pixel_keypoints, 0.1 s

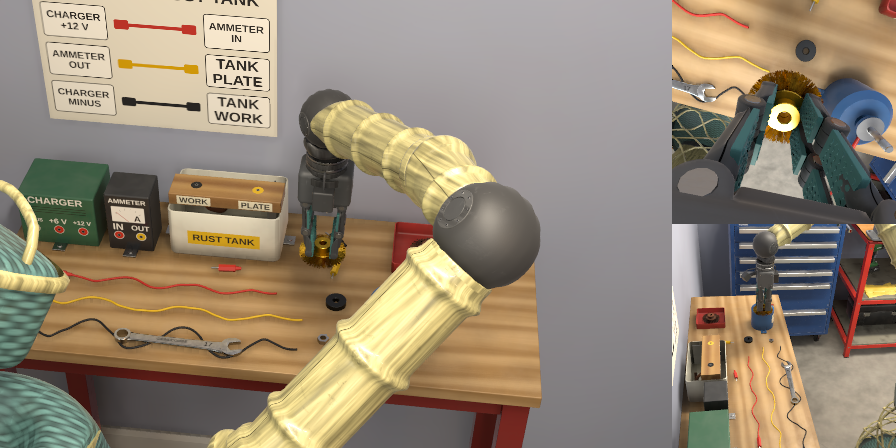R -21 24 1780, -5 77 64, 99 10 -5, 25. Camera 2111, 3 -78 -63

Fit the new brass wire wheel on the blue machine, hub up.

R529432491519521490532523491
